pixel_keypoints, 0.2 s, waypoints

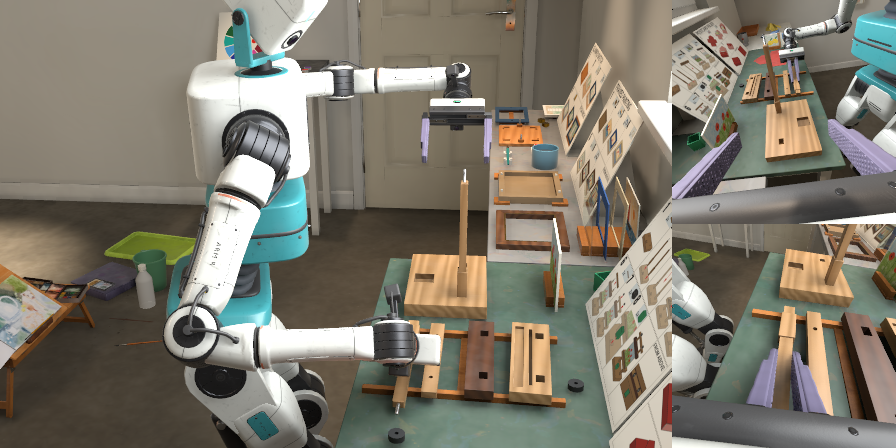R 131 238 1431, 17 23 96, 98 3 -19, 19. L 272 -155 1796, -12 80 -59, -99 -2 17, 128. Base. Camera 796, -4 -92 -38

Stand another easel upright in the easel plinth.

R564681498565689497576690500 B500500500
